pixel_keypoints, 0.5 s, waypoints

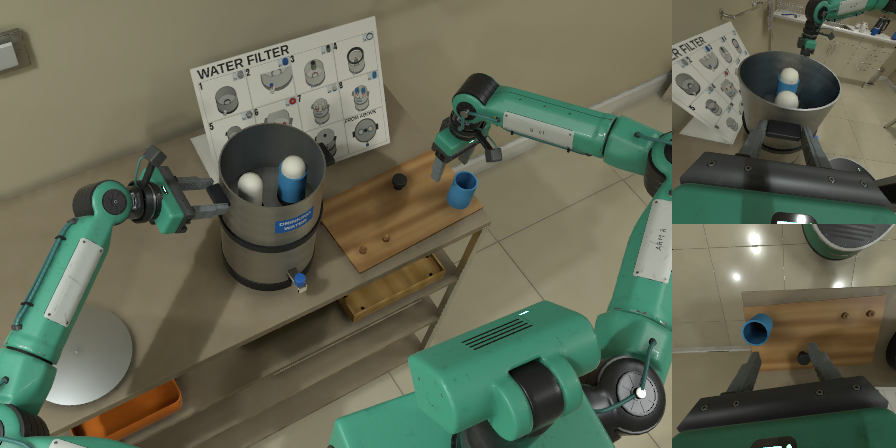R 237 -120 1568, -10 54 84, -78 48 -41, 70. L -215 -48 1320, 71 -9 70, 51 75 -43, 50. Base. Camera 1374, 10 -54 -84

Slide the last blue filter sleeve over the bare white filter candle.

R645370535643405534620442531 L318464500385476502370439499
